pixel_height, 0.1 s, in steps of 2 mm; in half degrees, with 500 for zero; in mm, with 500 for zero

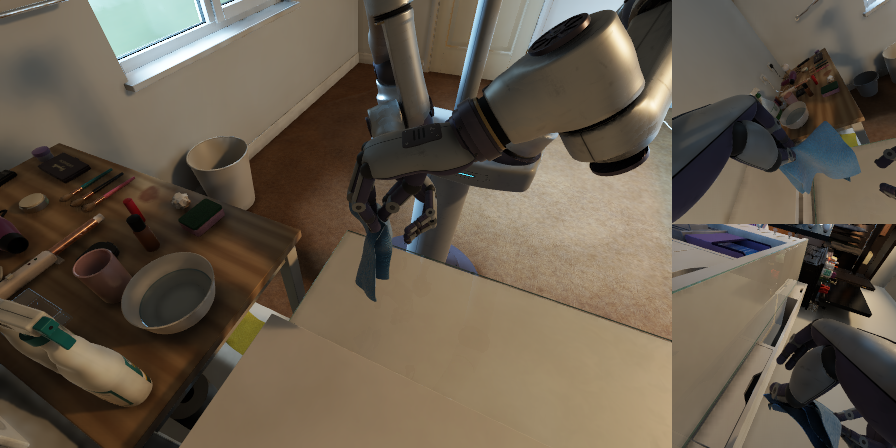R 95 471 423, -45 39 -80, 87 1 -49, 31, tips 16 28 137, 25 75 138, 6 75 138, -14 76 134. L 40 314 321, -21 98 1, 97 21 -12, 0, tips 17 -42 137, 23 -57 138, 6 -56 139, -12 -53 134. Camera 1358, -3 73 69, 100 5 0

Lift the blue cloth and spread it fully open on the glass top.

R397230444498500500501t500500500i500500499m500500500r500500500 L376209522500500500500t503467485i498519491m500512494r500500500
